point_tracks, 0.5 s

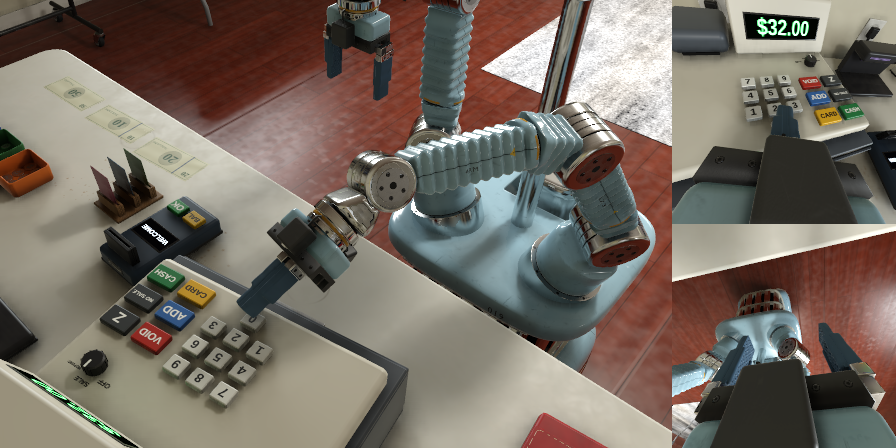R 36 -244 1092, 1 73 69, -73 -46 50, 94. L -104 98 796, -72 69 -9, -59 -55 59, 0. Camera 788, -1 -73 -68
0: (357.2, 11.0, 1.010)
1: (382.0, 90.8, 1.064)
2: (331.4, 67.1, 1.121)
10: (321.1, 235.5, 0.807)
11: (246.4, 297.6, 0.802)
12: (254.7, 307.6, 0.790)

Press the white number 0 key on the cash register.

0: (356.9, 11.4, 1.010)
1: (381.6, 91.3, 1.063)
2: (331.0, 67.5, 1.120)
10: (322.0, 244.7, 0.819)
11: (248.7, 306.3, 0.814)
12: (257.0, 316.3, 0.802)
